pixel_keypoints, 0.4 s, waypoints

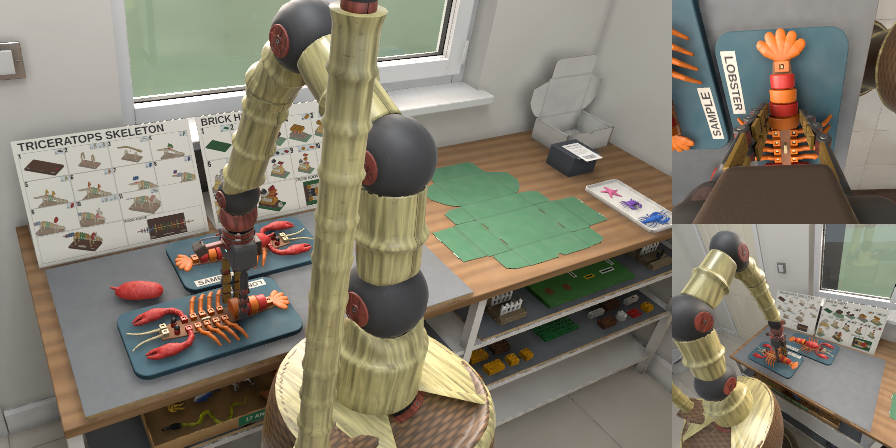R -216 171 1399, -9 82 56, 48 53 -70, 49. Base. Camera 1000, 9 -82 -56

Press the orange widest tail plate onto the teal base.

R402555503397607501406632506 B500500500
